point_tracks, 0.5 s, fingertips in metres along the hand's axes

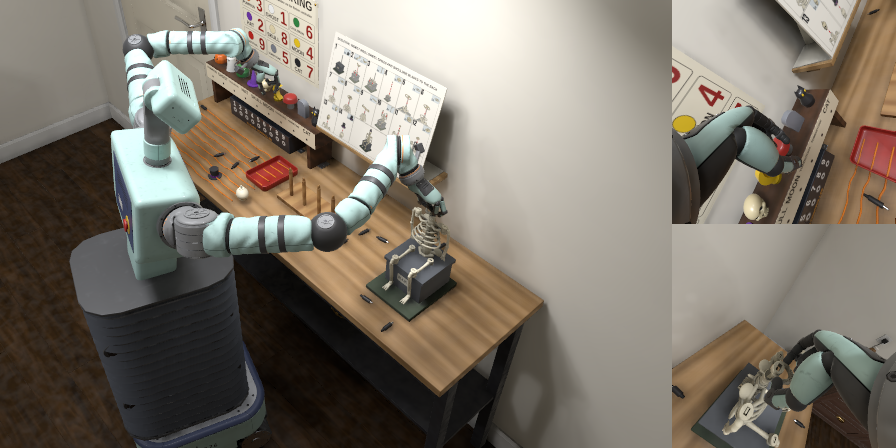R 250 -32 1720, 12 60 79, 68 53 -50, 13, tips 15 21 91, 15 56 91, 5 38 54. L -216 -430 2133, -1 73 68, -97 16 -19, 12, tips 12 -22 105, 13 -57 105, 6 -36 63. Base. Camera 1409, 1 -73 -68
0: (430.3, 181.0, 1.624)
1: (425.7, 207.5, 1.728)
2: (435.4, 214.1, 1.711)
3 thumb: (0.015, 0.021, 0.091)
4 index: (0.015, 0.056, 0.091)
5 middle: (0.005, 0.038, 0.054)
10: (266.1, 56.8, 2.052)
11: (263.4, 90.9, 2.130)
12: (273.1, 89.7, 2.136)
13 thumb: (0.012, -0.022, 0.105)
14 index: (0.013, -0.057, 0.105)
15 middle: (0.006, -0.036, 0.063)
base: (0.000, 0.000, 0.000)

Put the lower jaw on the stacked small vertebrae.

0: (430.3, 182.9, 1.628)
1: (427.6, 210.5, 1.728)
2: (433.3, 214.5, 1.718)
3 thumb: (0.015, 0.024, 0.089)
4 index: (0.015, 0.051, 0.090)
10: (266.2, 56.8, 2.052)
11: (263.5, 90.8, 2.131)
12: (273.1, 89.7, 2.137)
15 middle: (0.005, -0.036, 0.062)
